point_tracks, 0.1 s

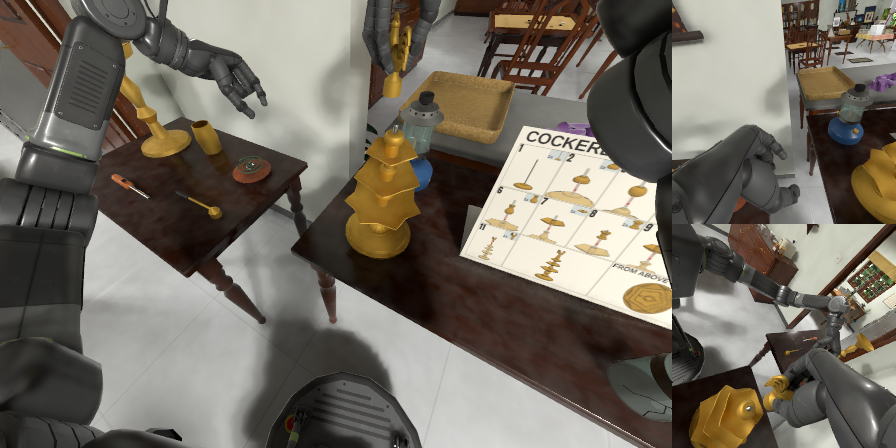R 85 -230 316, 4 62 78, -99 12 -4, 8, tips 15 34 124, 20 57 125, 4 58 126, -12 52 122, -27 54 109. L -169 -250 472, 51 64 58, -27 76 -59, 24, tips 15 -19 125, 15 -74 126, 6 -43 74, -10 -41 66, -21 -39 59. Base. Camera 500, -4 -62 -78
0: (415.5, -84.3, 0.222)
1: (405.0, 59.1, 0.316)
2: (385.6, 60.8, 0.315)
3: (0.015, 0.034, 0.124)
4: (0.020, 0.057, 0.125)
5: (0.004, 0.058, 0.126)
6: (-0.012, 0.052, 0.122)
7: (-0.027, 0.054, 0.109)
10: (206.9, 41.7, 0.403)
11: (249.6, 109.2, 0.459)
12: (259.8, 99.9, 0.486)
13: (0.015, -0.019, 0.125)
14: (0.015, -0.074, 0.126)
15: (0.006, -0.043, 0.074)
16: (-0.010, -0.041, 0.066)
17: (-0.021, -0.039, 0.059)
base: (0.000, 0.000, 0.000)

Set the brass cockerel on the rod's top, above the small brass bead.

0: (419.0, -63.3, 0.228)
1: (404.9, 71.3, 0.323)
2: (391.3, 72.6, 0.322)
3: (0.016, 0.052, 0.118)
4: (0.020, 0.046, 0.121)
5: (0.004, 0.050, 0.123)
7: (-0.027, 0.053, 0.109)
10: (206.4, 41.6, 0.403)
11: (249.2, 109.3, 0.459)
12: (259.4, 99.9, 0.486)
14: (0.015, -0.073, 0.126)
15: (0.007, -0.044, 0.073)
